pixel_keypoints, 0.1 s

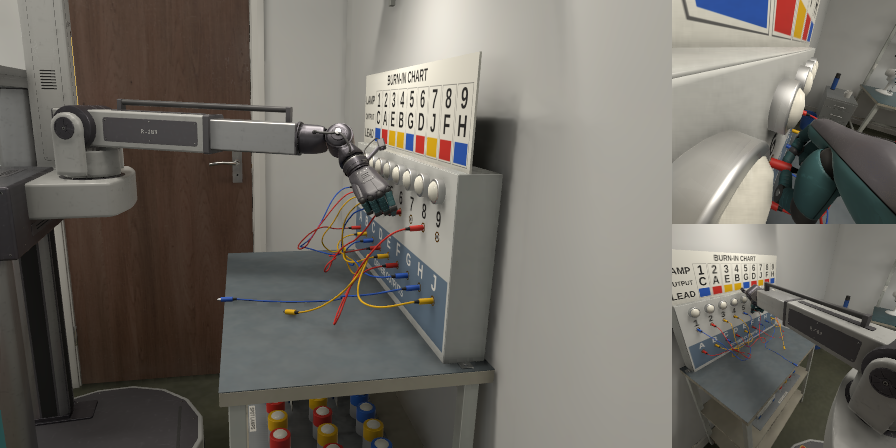R 133 -14 1152, 44 85 29, 19 23 -96, 0, tips 14 38 103, 19 57 103, 7 32 71, -8 28 65, -17 31 57. Base. Camera 469, 2 -97 -23

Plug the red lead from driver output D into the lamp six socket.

R538423503557489503560492503t507519487i505481485m500500499r500500498l500500501 B500500500
